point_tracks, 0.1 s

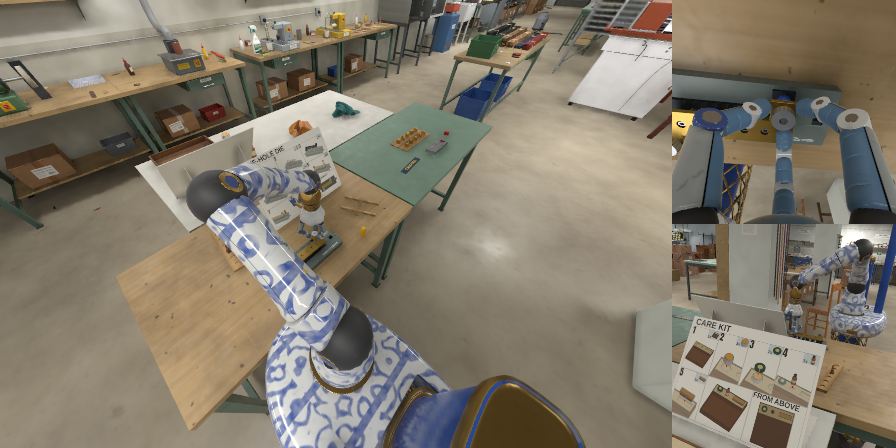R -84 35 873, 0 65 76, 92 -30 26, 30, tips 0 -24 147, 20 11 147, -20 11 146. Base. Camera 760, 0 -65 -76
0: (311.1, 210.8, 0.782)
1: (307.4, 234.0, 0.867)
2: (319.5, 230.0, 0.880)
3: (0.000, -0.024, 0.147)
4: (0.020, 0.011, 0.147)
5: (-0.020, 0.011, 0.146)
base: (0.000, 0.000, 0.000)

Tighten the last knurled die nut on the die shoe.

0: (311.1, 210.8, 0.782)
1: (309.1, 236.1, 0.861)
2: (317.7, 228.0, 0.887)
3: (0.000, -0.023, 0.147)
4: (0.021, 0.012, 0.147)
5: (-0.021, 0.011, 0.146)
